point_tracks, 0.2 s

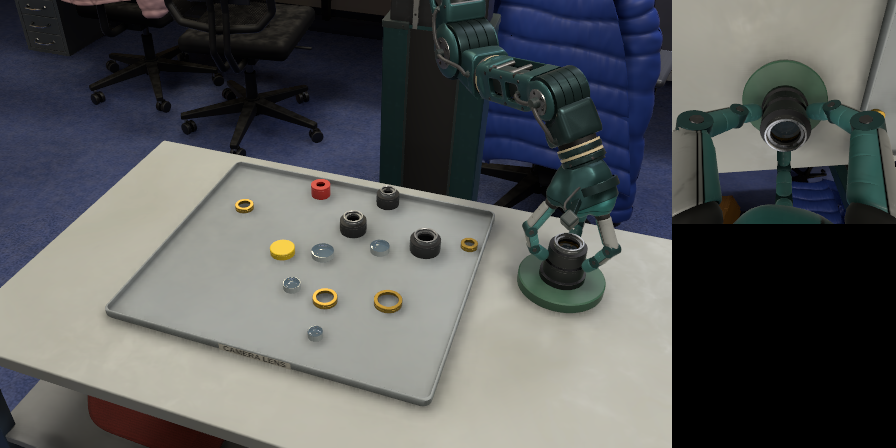R 348 42 1084, 2 80 60, -55 -50 67, 58, tips 0 -37 147, 33 19 148, -32 18 145. Base. Camera 755, -1 -80 -60
0: (582.8, 184.2, 1.012)
1: (587.9, 264.8, 1.058)
2: (548.1, 237.4, 1.110)
3: (0.000, -0.037, 0.147)
4: (0.033, 0.019, 0.148)
5: (-0.032, 0.018, 0.145)
base: (0.000, 0.000, 0.000)

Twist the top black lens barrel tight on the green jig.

0: (581.9, 184.3, 1.012)
1: (586.7, 264.7, 1.058)
2: (547.4, 237.7, 1.110)
3: (0.000, -0.037, 0.148)
4: (0.033, 0.018, 0.148)
